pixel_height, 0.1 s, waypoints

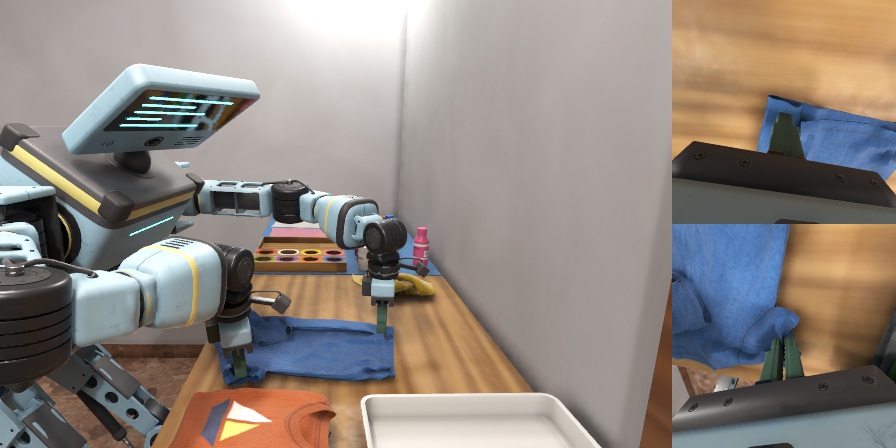R -163 429 726, 4 98 21, 30 19 -93, 5. L 109 438 919, 0 100 0, -12 0 -99, 0. Base. Camera 455, 0 22 98, 100 -2 0

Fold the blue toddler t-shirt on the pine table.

R240357040495509502502 L380326017500499500500 B501501499
